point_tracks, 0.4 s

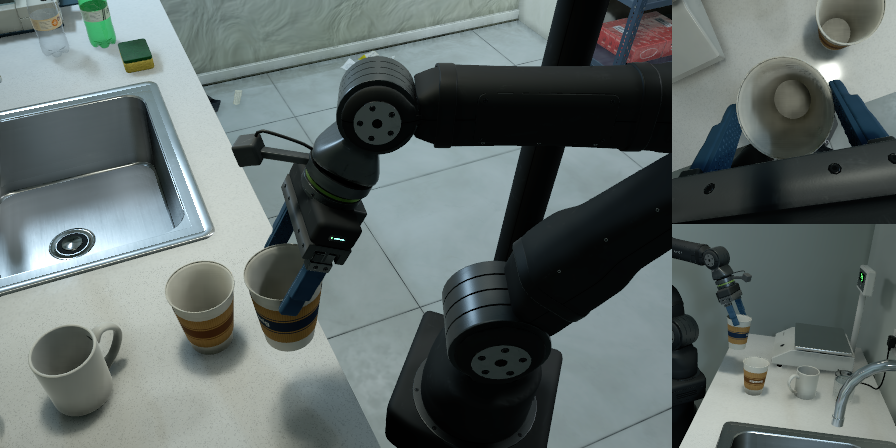R -58 54 691, -43 73 54, -25 -67 71, 82. Camera 733, 0 -73 -69
0: (328.5, 189.7, 0.627)
1: (291.7, 307.3, 0.655)
2: (274.3, 240.1, 0.728)

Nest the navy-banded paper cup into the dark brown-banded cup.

0: (276.7, 150.5, 0.625)
1: (235.6, 265.0, 0.659)
2: (235.3, 203.2, 0.730)
